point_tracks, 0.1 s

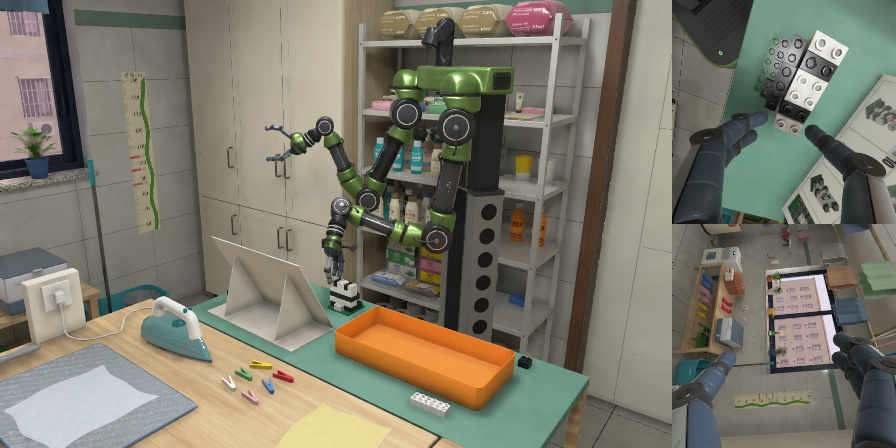R -267 -322 2189, -100 0 0, 0 -96 -29, 106, tips 0 -63 146, 12 61 147, -12 61 147. L -9 183 1909, 0 96 29, -37 27 -89, 46, tips 0 32 146, 12 -26 148, -12 -37 147. Base. Camera 840, 0 -96 -29
0: (298.3, 142.7, 2.190)
1: (269.0, 158.3, 2.208)
2: (267.9, 126.9, 2.171)
3: (0.000, -0.063, 0.146)
4: (0.012, 0.061, 0.147)
5: (-0.012, 0.061, 0.147)
10: (332.4, 242.8, 1.875)
11: (328.8, 278.6, 1.880)
12: (335.8, 271.9, 1.939)
13: (0.000, 0.032, 0.146)
14: (0.012, -0.026, 0.148)
15: (-0.012, -0.037, 0.147)
base: (0.000, 0.000, 0.000)

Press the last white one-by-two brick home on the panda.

0: (298.3, 142.8, 2.190)
1: (268.9, 158.3, 2.208)
2: (267.8, 126.9, 2.171)
10: (332.5, 240.5, 1.872)
11: (328.8, 276.4, 1.877)
12: (336.0, 269.6, 1.937)
13: (0.000, 0.033, 0.145)
14: (0.012, -0.031, 0.147)
15: (-0.012, -0.033, 0.147)
